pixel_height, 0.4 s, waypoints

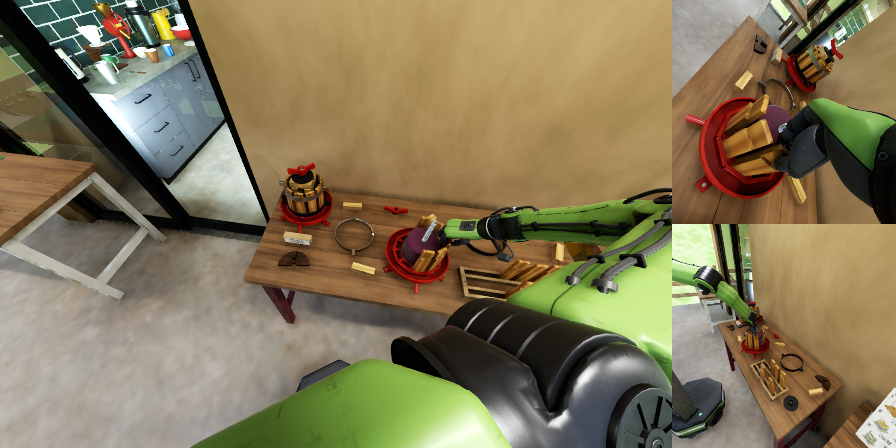R 383 644 412, 13 97 21, -90 3 43, 6, tips 15 35 124, 24 56 126, 7 55 126, -10 43 56. Base. Head -23 53. Camera 845, 0 80 61, 100 0 0

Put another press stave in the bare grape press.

R446243191500500500494t500512496i499494498m499494497r500499500 B499500500 E504501
